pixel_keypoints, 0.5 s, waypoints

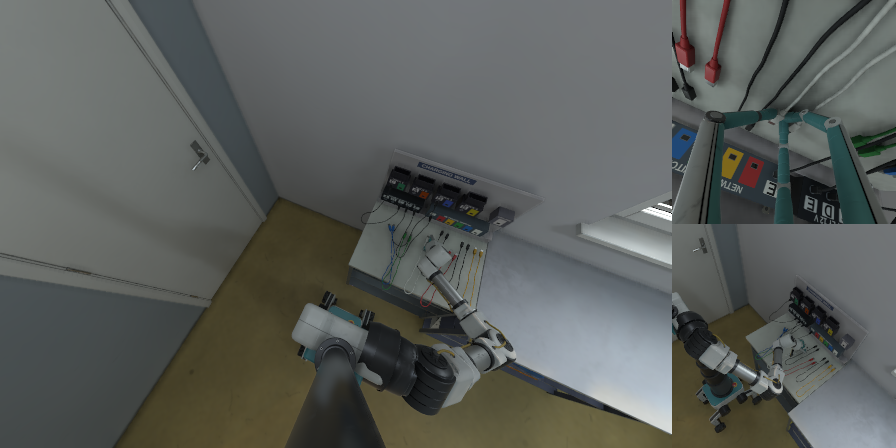R 522 103 1240, 27 -11 96, -88 -42 20, 4, tips 0 -17 197, 2 2 199, -4 2 200. Base. Camera 1943, -1 -42 -91

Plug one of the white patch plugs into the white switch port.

R598530479601529477588520486t500530488i460475472m543475471 B500500500
